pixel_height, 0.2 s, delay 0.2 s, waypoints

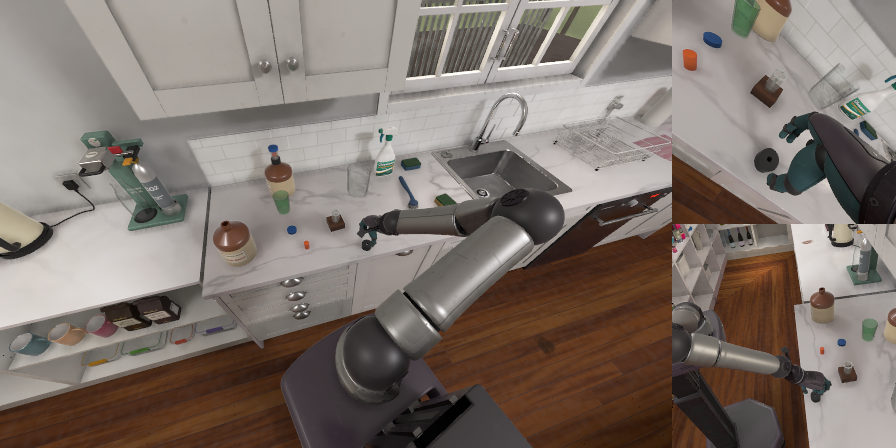R 128 766 581, 0 100 0, -36 0 93, 58, tips 15 10 125, 24 83 125, 7 84 125, -10 40 66, -21 39 60. Base. Camera 834, 0 76 65, 100 0 0

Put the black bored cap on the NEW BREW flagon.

R367239050500499500491t500505500i500496500m500496500r500500501l500500500 B499500500
